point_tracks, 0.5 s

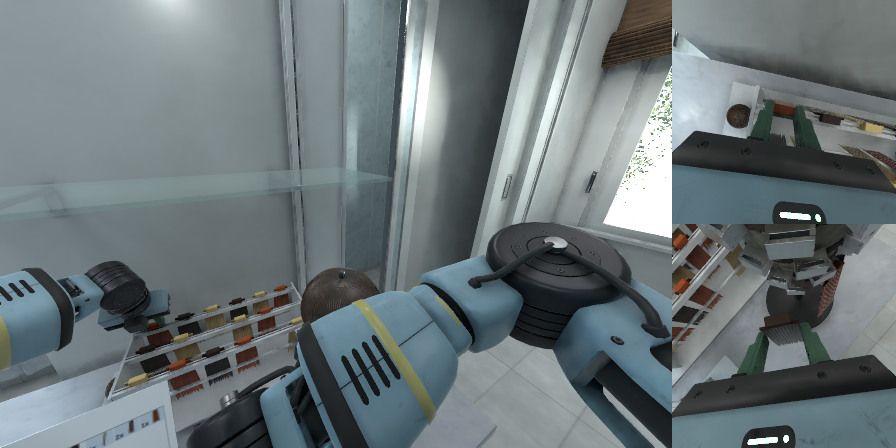R -52 296 350, 10 54 84, 99 6 -15, 46. L -467 254 569, -24 67 71, 88 -16 45, 27. Base. Camera 595, 0 -94 -34
0: (277.8, 431.1, 0.249)
1: (281.6, 409.1, 0.354)
2: (322.2, 416.8, 0.345)
10: (132.2, 303.4, 0.484)
11: (162.6, 319.7, 0.580)
12: (139.3, 326.4, 0.559)
base: (0.000, 0.000, 0.000)

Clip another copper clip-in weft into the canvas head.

0: (289.4, 416.2, 0.285)
1: (302.4, 400.9, 0.390)
2: (331.0, 413.9, 0.372)
10: (132.6, 303.3, 0.485)
11: (159.9, 320.3, 0.577)
12: (142.9, 325.3, 0.562)
